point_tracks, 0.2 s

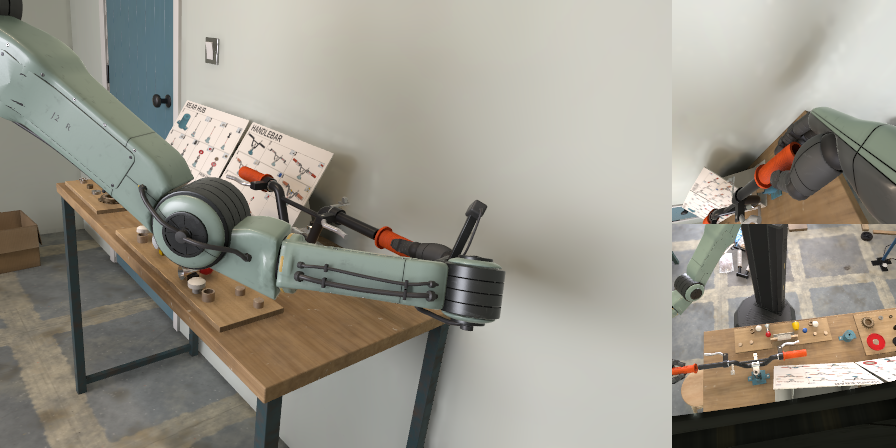R 122 45 848, -57 -28 77, 67 39 63, 21, tips 20 34 148, 31 76 150, 8 73 150, -13 51 68. Base. Camera 498, 11 -94 -33
0: (460.7, 274.8, 0.755)
1: (399.8, 245.3, 0.835)
2: (413.7, 253.8, 0.861)
3: (0.020, 0.034, 0.148)
4: (0.031, 0.076, 0.150)
5: (0.008, 0.073, 0.150)
6: (-0.013, 0.051, 0.068)
base: (0.000, 0.000, 0.000)

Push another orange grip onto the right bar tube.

0: (459.0, 273.2, 0.757)
1: (400.9, 245.8, 0.842)
2: (409.7, 251.2, 0.858)
3: (0.023, 0.066, 0.136)
4: (0.028, 0.060, 0.144)
5: (0.007, 0.059, 0.143)
